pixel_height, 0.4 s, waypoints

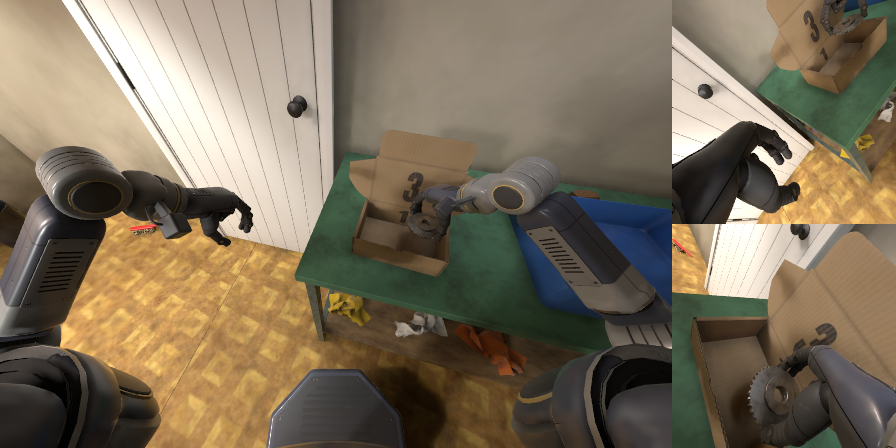R 227 428 363, 0 100 0, -34 0 94, 76, tips 14 1 124, 24 92 125, 6 90 125, -10 43 56, -22 42 51. L -215 378 291, 0 100 0, -57 0 -82, 31, tips 15 -23 125, 24 -69 125, 7 -70 126, -10 -40 66, -22 -39 59. Base. Head 0 50. Camera 552, 0 77 64, 100 0 0

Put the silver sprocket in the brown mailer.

R421230082500500500485t502537496i498479499m499483498r500500500l501500500 L234232174500500500501t500500500i500500500m500500500r500500500l500500500 B500500500
